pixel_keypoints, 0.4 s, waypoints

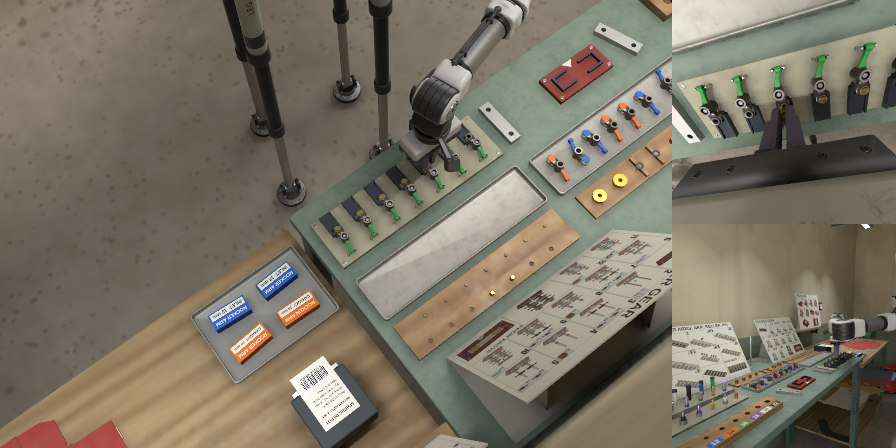R 180 -128 1475, 5 37 93, -80 57 -18, 7. Base. Camera 2236, -5 -37 -93

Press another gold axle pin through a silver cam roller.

R593362503592401502585409503 B499500500
